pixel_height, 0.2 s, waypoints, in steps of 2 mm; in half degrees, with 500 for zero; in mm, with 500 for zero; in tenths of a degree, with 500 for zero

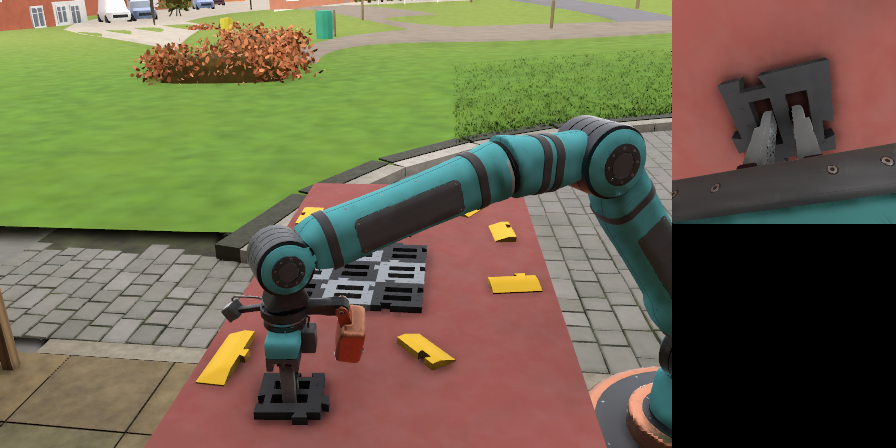R -93 592 806, 0 100 0, 5 0 100, 20. Base. Camera 1407, -1 37 93, 100 4 0

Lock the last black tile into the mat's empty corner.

R289390407500500500480
